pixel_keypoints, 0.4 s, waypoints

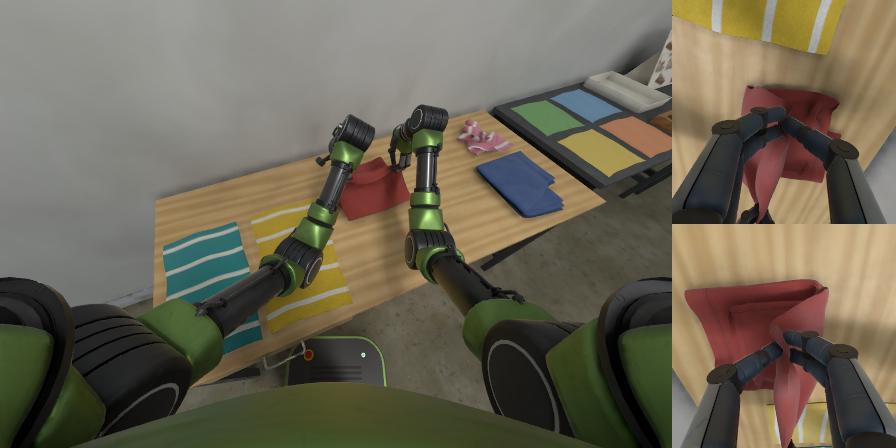R 220 -212 825, 0 53 85, 39 78 -49, 0, tips 0 -9 143, 12 8 144, -12 9 145. L 15 -156 776, -1 53 85, -45 -76 47, 0, tips 0 6 142, 12 -7 145, -12 -7 145. Base. Head 0 57. Camera 1530, 0 -54 -84

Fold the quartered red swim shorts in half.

R559372559550409551553414552t500517491i500487494m500486493 L498388574497427562500431561t500484491i500513494m500514494 B500500500
